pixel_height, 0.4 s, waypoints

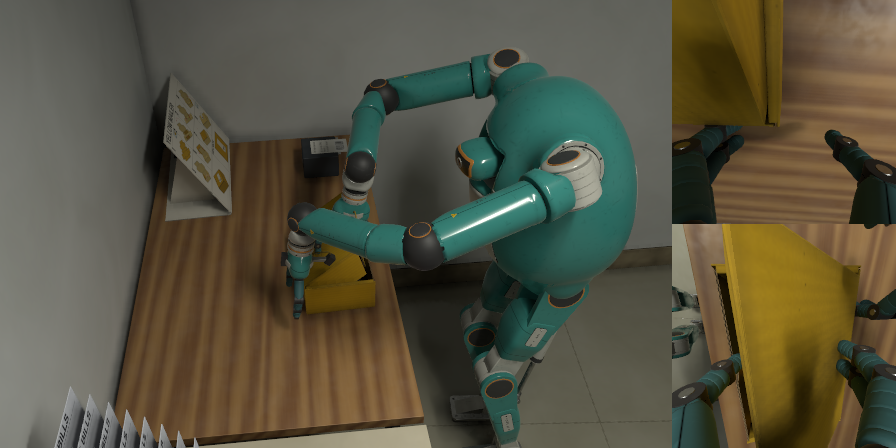R -10 1118 1321, -18 98 -4, -97 -19 -14, 99, tips 0 -51 146, 12 65 145, -12 65 145. L -127 1166 1200, -14 99 -1, 11 0 -99, 90, tips 0 54 146, 12 -52 146, -12 -53 147. Base. Camera 1238, -2 62 78, 100 3 0

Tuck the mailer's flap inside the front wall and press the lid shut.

R344249111502500494488t500504500i500493502m500495501 L294296071500500500501t500499500i500500499m500500500 B500500500
